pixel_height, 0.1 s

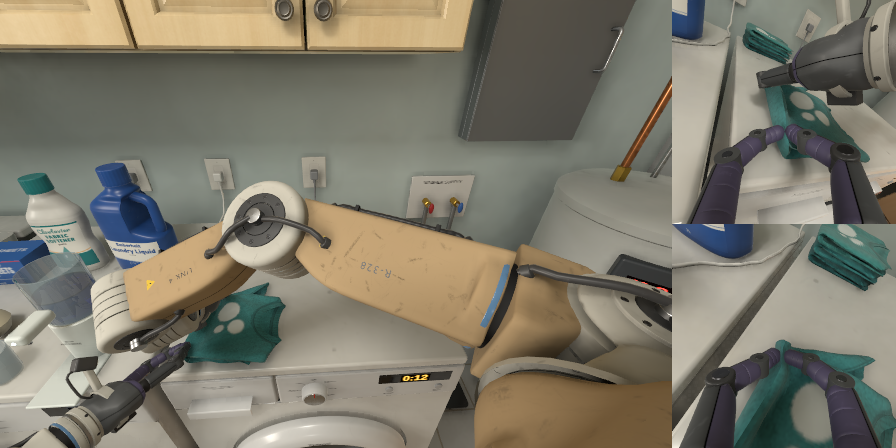R -283 465 426, -19 64 74, 89 -21 41, 1, tips 0 -11 144, 0 7 144. L -293 468 309, 33 24 91, 86 -47 -19, 0, tips 0 9 144, 0 -7 144. Base. Head -45 31. Camera 499, 0 52 85, 100 0 0

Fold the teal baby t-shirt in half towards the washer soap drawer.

R209299034500500500499t500516492i500480489 L179348030500500500500t500485492i500522488 B500500500
